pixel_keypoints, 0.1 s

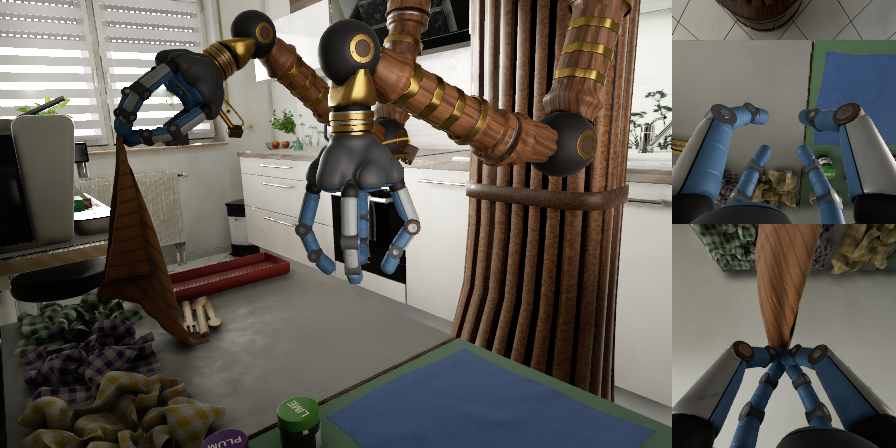R -327 -145 723, -64 69 -35, 7 -40 -91, 7, tips 0 -14 177, 7 -2 174, 1 13 175, -10 1 175. L 31 54 654, 5 97 22, 99 -2 -15, 64, tips 0 42 179, 42 0 179, 0 -42 179, -42 0 179. Base. Camera 1100, -5 -97 -22

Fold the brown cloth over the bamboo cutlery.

R351289492297360487292349495t500508496i492501495m499489493r511499493 L517430500552554500490555501t500500500i500500500m500500500r499500500 B500500500
